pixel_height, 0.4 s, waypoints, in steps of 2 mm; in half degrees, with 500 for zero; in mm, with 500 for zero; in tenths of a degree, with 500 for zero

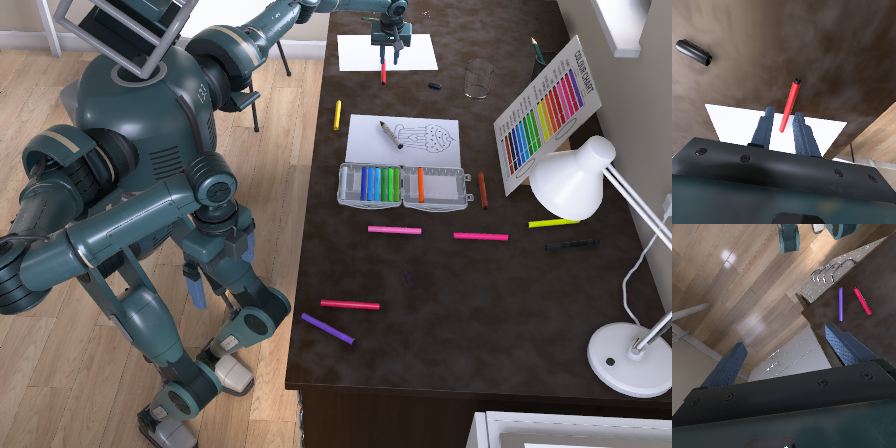R -174 873 774, -1 100 0, 55 1 83, 110. L 160 1115 1832, 1 97 24, -100 0 6, 27. Base. Camera 1937, 0 70 72, 100 -1 0

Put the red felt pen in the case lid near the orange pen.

R223276532 L388058407501500499500
